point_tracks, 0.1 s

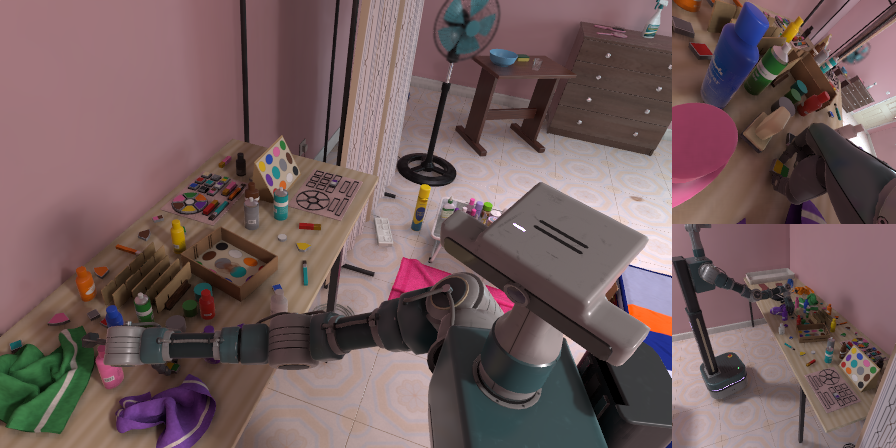R -383 326 1114, 5 81 59, 22 -59 78, 7, tips 15 31 124, 15 63 125, 7 44 68, -10 41 60, -21 41 54. Base. Camera 988, 9 -79 -61
0: (155.7, 328.9, 1.043)
1: (166.8, 368.7, 1.104)
2: (172.5, 359.2, 1.125)
3: (0.015, 0.031, 0.124)
4: (0.015, 0.063, 0.125)
5: (0.007, 0.044, 0.068)
6: (-0.010, 0.041, 0.060)
7: (-0.021, 0.041, 0.054)
base: (0.000, 0.000, 0.000)

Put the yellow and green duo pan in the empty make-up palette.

0: (155.2, 325.5, 1.037)
1: (167.2, 364.5, 1.100)
2: (171.4, 357.4, 1.115)
3: (0.015, 0.034, 0.123)
4: (0.015, 0.060, 0.124)
